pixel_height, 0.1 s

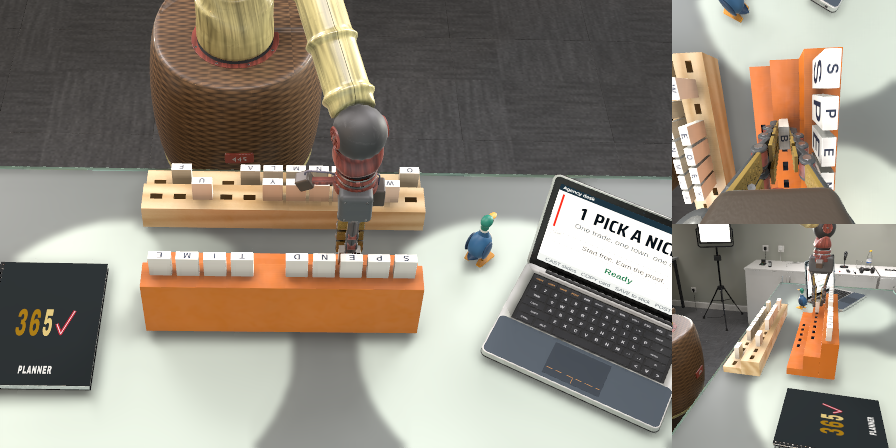R 87 1459 1157, 0 100 0, 2 0 -100, 15. Camera 1590, 3 77 64, 100 -4 0

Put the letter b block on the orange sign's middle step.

R348252120500500500493
